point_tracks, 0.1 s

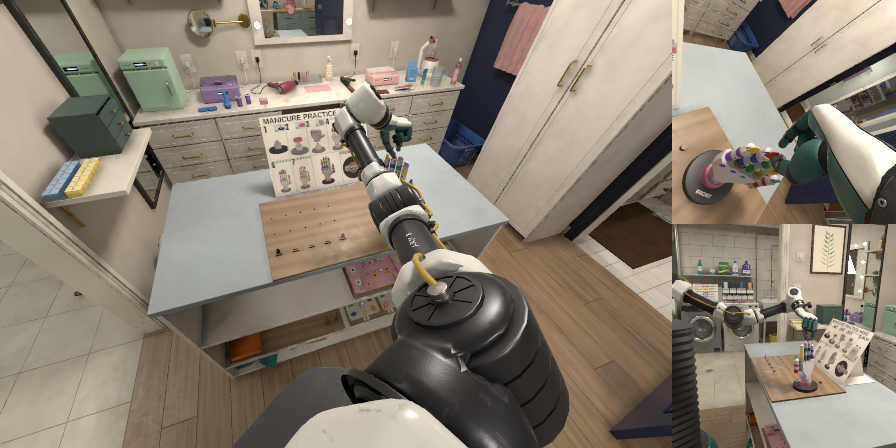R 189 -236 803, 27 69 67, 70 -61 36, 5, tips 15 33 124, 15 62 126, 7 43 69, -10 40 62, -21 39 56. Base. Head -48 46. Camera 677, 1 -68 -73
0: (389.5, 111.9, 0.723)
1: (391.8, 151.1, 0.798)
2: (396.6, 147.1, 0.807)
3: (0.015, 0.033, 0.124)
4: (0.015, 0.062, 0.126)
5: (0.007, 0.043, 0.069)
6: (-0.010, 0.040, 0.062)
7: (-0.021, 0.039, 0.056)
base: (0.000, 0.000, 0.000)
head: (-0.836, 0.799)

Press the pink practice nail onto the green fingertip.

0: (389.0, 108.2, 0.709)
1: (391.2, 148.2, 0.786)
2: (395.7, 144.2, 0.795)
4: (0.015, 0.061, 0.125)
5: (0.007, 0.043, 0.071)
6: (-0.010, 0.040, 0.063)
7: (-0.021, 0.039, 0.058)
head: (-0.833, 0.799)
